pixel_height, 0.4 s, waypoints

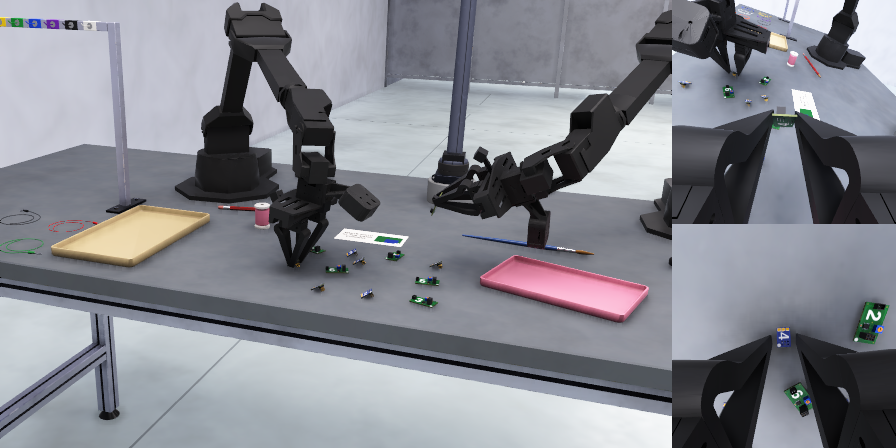R -50 398 1073, -12 99 7, 47 -1 88, 22. L 173 304 1093, -79 42 44, 38 -22 90, 19. Camera 413, 1 30 95, 100 -2 0

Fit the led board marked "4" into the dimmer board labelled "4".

R299231059498500501503 L443199108500500499490
